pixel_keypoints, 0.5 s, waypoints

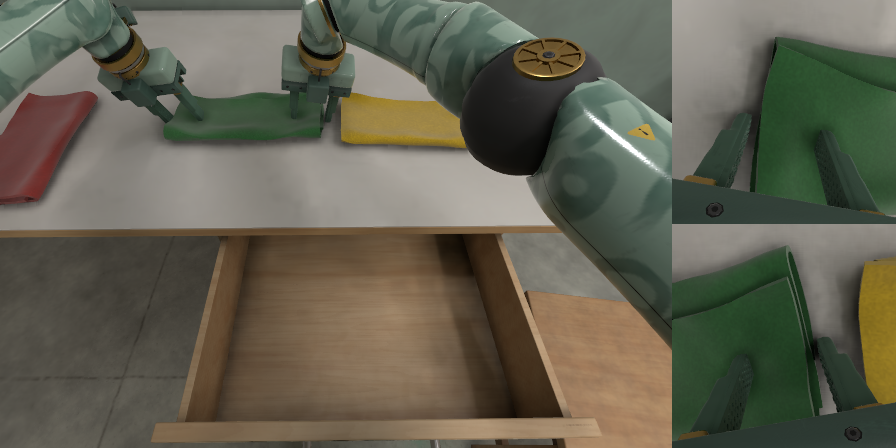R -46 -209 573, -17 33 93, 98 4 17, 53. L -285 -203 567, 16 31 94, 99 -6 -15, 53. Base. Head 0 54. Camera 1164, 0 -58 -81

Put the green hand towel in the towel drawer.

R483256504457332505493337503 L296259501 B500500500 E500501
